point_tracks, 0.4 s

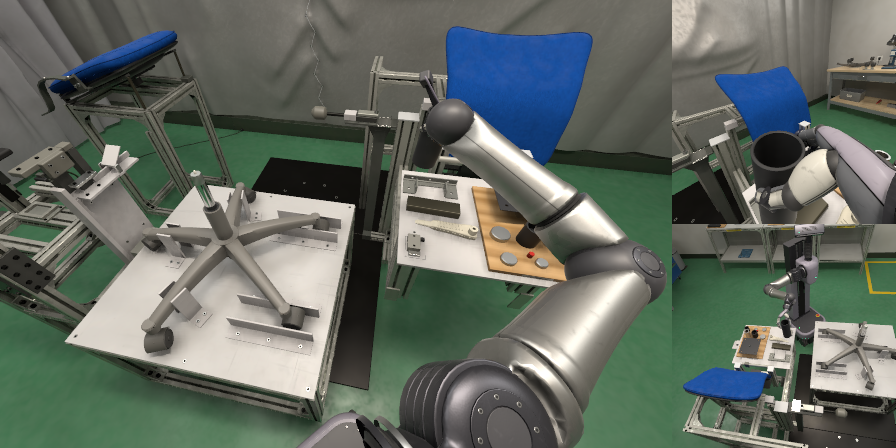R 229 -222 616, -24 -16 96, 96 -22 20, 53, tips 12 7 104, 17 72 105, 3 73 105, -11 70 102. Base. Head -35 48. Camera 581, 0 -67 -74
0: (474.1, 113.1, 0.501)
1: (421.3, 127.5, 0.609)
2: (449.7, 122.7, 0.623)
3: (0.012, 0.007, 0.104)
4: (0.017, 0.072, 0.105)
5: (0.003, 0.073, 0.105)
6: (-0.011, 0.070, 0.102)
base: (0.000, 0.000, 0.000)
head: (-0.612, 0.838)

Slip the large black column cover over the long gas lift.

0: (410.6, 98.1, 0.522)
1: (364.8, 118.0, 0.618)
2: (384.3, 111.2, 0.640)
3: (0.013, 0.022, 0.103)
4: (0.017, 0.064, 0.105)
5: (0.003, 0.068, 0.104)
6: (-0.010, 0.067, 0.102)
